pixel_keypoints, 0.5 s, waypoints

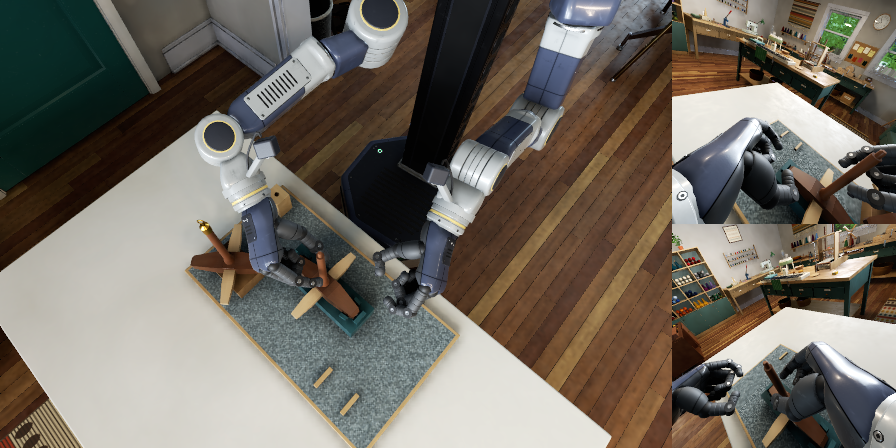R -27 67 613, 78 43 46, -25 88 -39, 13, tips 15 27 124, 16 67 126, 6 43 72, -10 41 64, -22 40 58. L 67 101 625, -78 43 45, -24 -88 42, 19, tips 17 -23 106, 17 -71 108, 6 -43 74, -10 -41 66, -21 -40 60. Base. Camera 733, -2 -43 -90

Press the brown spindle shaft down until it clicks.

R424496380482537443479565443t500500500i500500500m500500502r500500501l501499502 L611550500538576502546614499t500500500i500499500m500500500l500500500 B500500500
